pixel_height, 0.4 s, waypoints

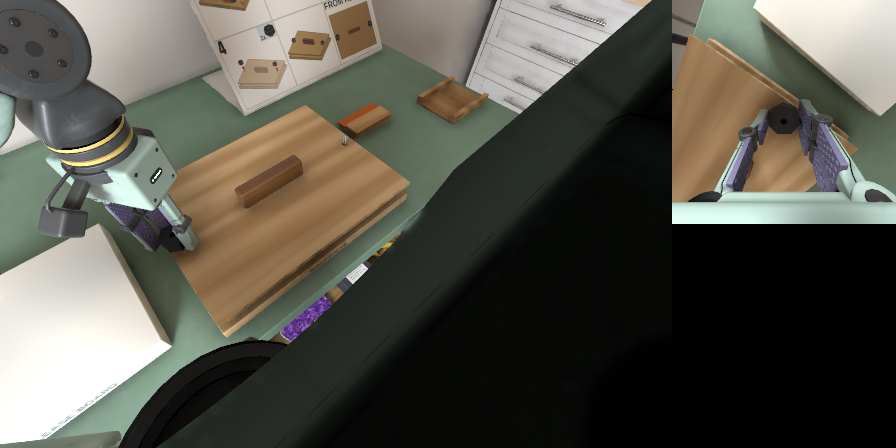R -216 344 219, 0 100 0, -97 0 23, 36. Base. Head -41 56. Camera 419, 0 83 56, 100 0 0

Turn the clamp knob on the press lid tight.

R170232076500397500515 B500500500
